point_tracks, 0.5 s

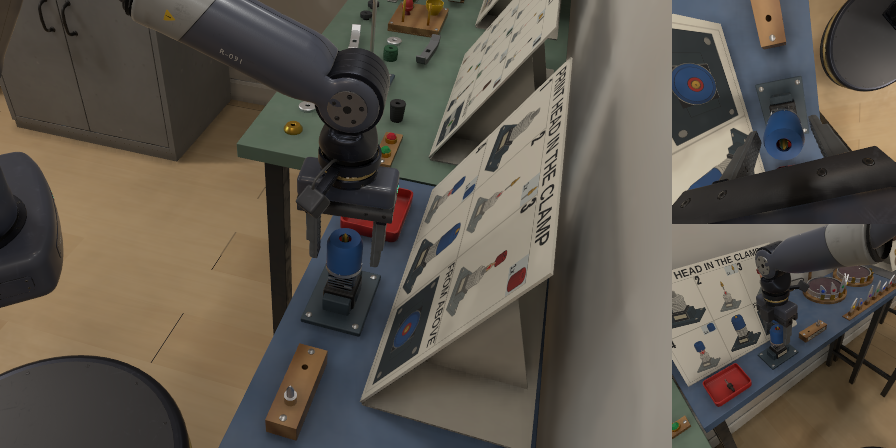R 11 33 801, -3 76 65, -98 -15 13, 66. Camera 638, 3 -76 -65
0: (348.0, 171.9, 0.723)
1: (377.9, 254.8, 0.795)
2: (310.7, 244.4, 0.806)

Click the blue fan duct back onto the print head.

0: (348.1, 143.2, 0.697)
1: (388.3, 233.0, 0.768)
2: (300.6, 219.7, 0.782)
